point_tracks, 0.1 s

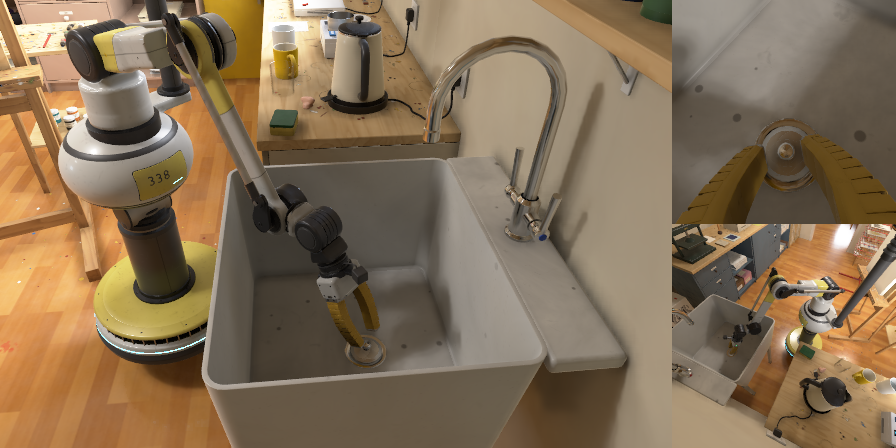R 62 237 1067, 37 87 31, -61 48 -63, 36. Camera 1443, 0 -79 -62
0: (343.7, 287.4, 1.030)
1: (371.9, 326.4, 1.085)
2: (356.7, 342.9, 1.050)

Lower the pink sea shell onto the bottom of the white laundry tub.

0: (350.2, 267.9, 1.000)
1: (378.1, 308.3, 1.058)
2: (364.0, 324.9, 1.022)
